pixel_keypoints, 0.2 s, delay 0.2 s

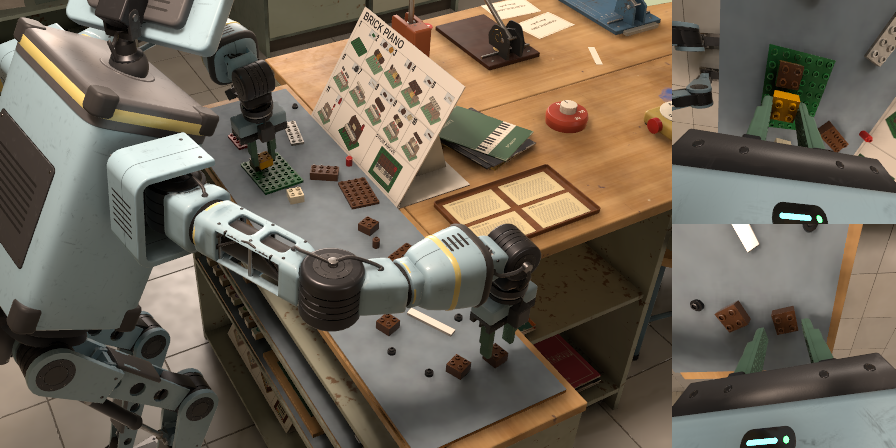R 281 207 1551, 0 78 62, 78 -39 49, 46. L -161 -149 1974, 4 69 72, 87 -38 32, 30. Base. Camera 1993, 0 -78 -63

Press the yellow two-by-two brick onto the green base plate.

R667600500 L422340502435397502419407503
